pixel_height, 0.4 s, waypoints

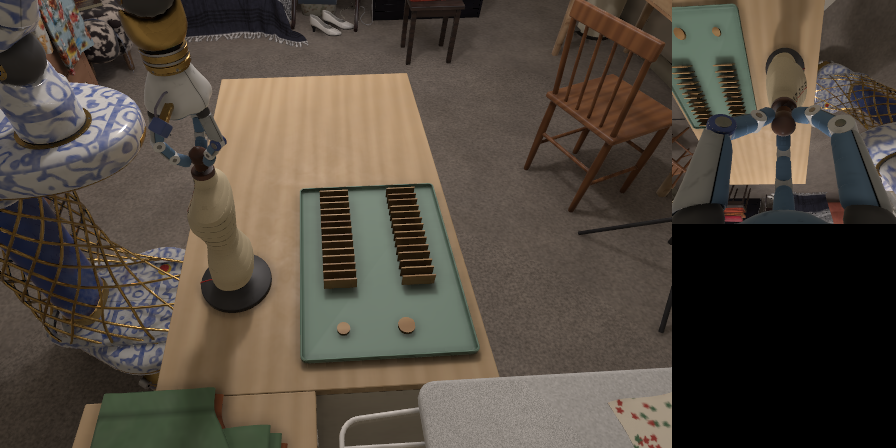R -217 447 539, 1 100 0, -87 1 49, 23, tips 0 -20 146, 17 9 146, -17 9 146. Base. Camera 803, 0 75 66, 100 0 0

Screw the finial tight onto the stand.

R197152357500500500511t500495500i505503500m496502500 B500500500
